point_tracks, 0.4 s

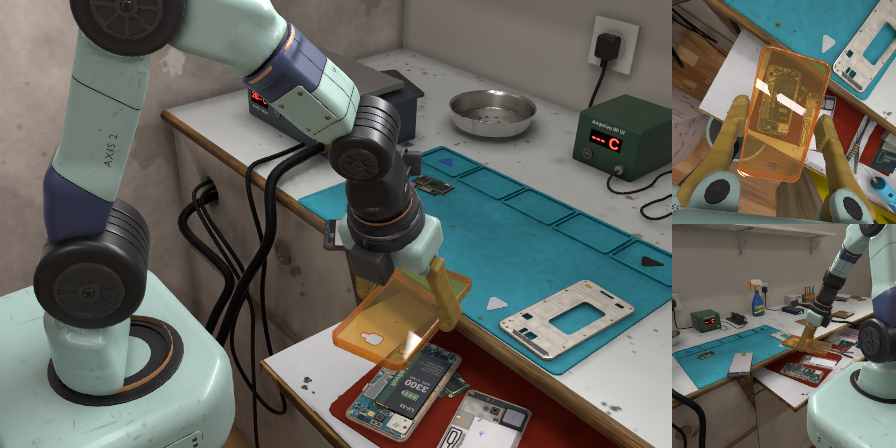R 73 75 737, 22 64 74, 82 28 -49, 81. Camera 1283, -1 -85 -52
0: (386.2, 221.7, 0.648)
1: (364.5, 280.4, 0.762)
2: (450.8, 313.3, 0.712)

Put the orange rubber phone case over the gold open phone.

0: (380.1, 226.4, 0.640)
1: (359.1, 287.0, 0.751)
2: (441.9, 317.7, 0.706)
